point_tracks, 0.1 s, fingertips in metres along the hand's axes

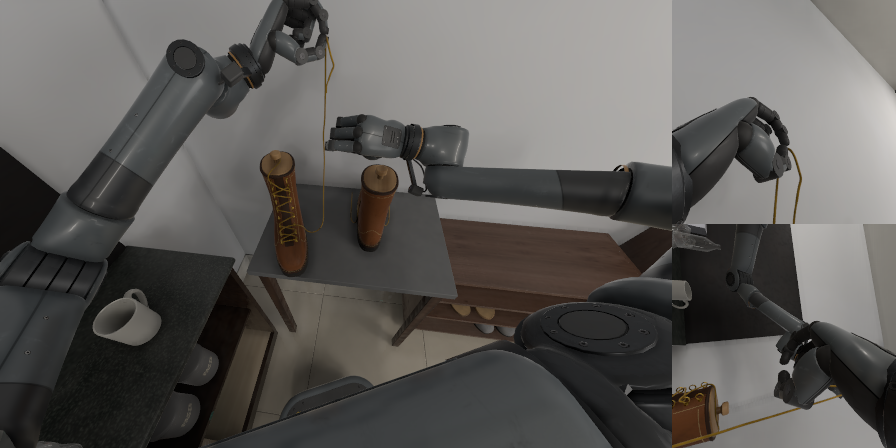R -6 -161 456, -81 -18 55, -57 4 -82, 1, tips 18 34 108, 25 59 109, 6 44 75, -13 40 67. L -14 -327 386, 96 -5 29, -3 96 28, 0, tips 16 -38 109, 24 -50 108, 6 -44 65, -13 -42 58. Base. Camera 629, 0 -65 -76
0: (387.5, 142.6, 0.390)
1: (334.8, 145.0, 0.465)
2: (328.8, 142.4, 0.447)
3 thumb: (0.018, 0.034, 0.108)
4 index: (0.025, 0.059, 0.109)
5 middle: (0.006, 0.044, 0.075)
6 ring: (-0.013, 0.040, 0.067)
10: (253.0, 18.6, 0.351)
11: (326.9, 40.1, 0.388)
12: (327.2, 26.2, 0.383)
13 thumb: (0.016, -0.038, 0.109)
14 index: (0.024, -0.050, 0.108)
15 middle: (0.006, -0.044, 0.065)
16 ring: (-0.013, -0.042, 0.058)
base: (0.000, 0.000, 0.000)

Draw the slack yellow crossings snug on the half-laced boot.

0: (383.2, 167.7, 0.387)
1: (331.4, 160.5, 0.459)
2: (325.6, 157.3, 0.442)
4 index: (0.025, 0.058, 0.109)
5 middle: (0.006, 0.044, 0.074)
10: (252.4, 57.6, 0.394)
11: (319.1, 73.8, 0.430)
12: (319.3, 61.7, 0.425)
13 thumb: (0.018, -0.044, 0.106)
14 index: (0.024, -0.046, 0.106)
